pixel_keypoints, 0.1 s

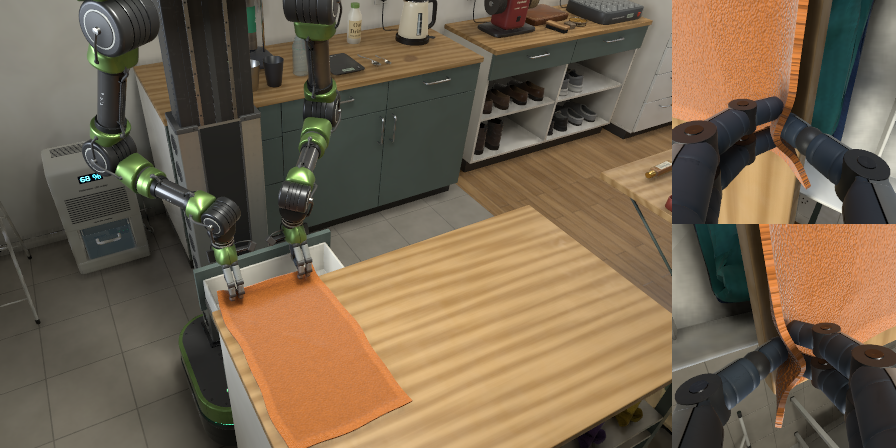R -270 185 1469, 19 95 23, 41 13 -90, 0, tips 0 -4 145, 12 10 147, -12 8 147. L -95 134 1542, 19 96 22, -41 -13 90, 0, tips 0 3 145, 12 -9 147, -12 -8 147. Base. Camera 1901, 2 -78 -62

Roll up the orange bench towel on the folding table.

R390539479399599487402603487t500532478i500471484m500473484 L461509479466567486469571487t500468477i500527486m500527486 B500500500
